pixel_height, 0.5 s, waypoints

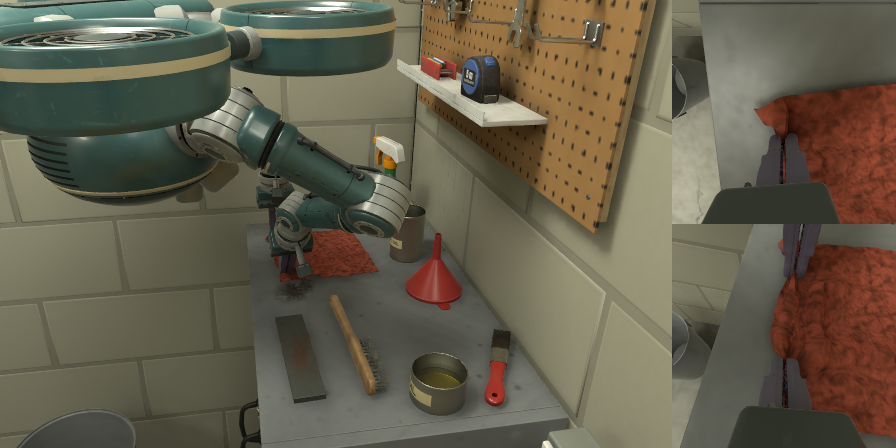R -103 599 1055, -15 81 56, 96 0 27, 2. L -132 602 1175, 0 100 0, 97 0 26, 2. Camera 615, 0 43 90, 100 0 0

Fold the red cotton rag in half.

R263261036499500500498 L256237033500500500498
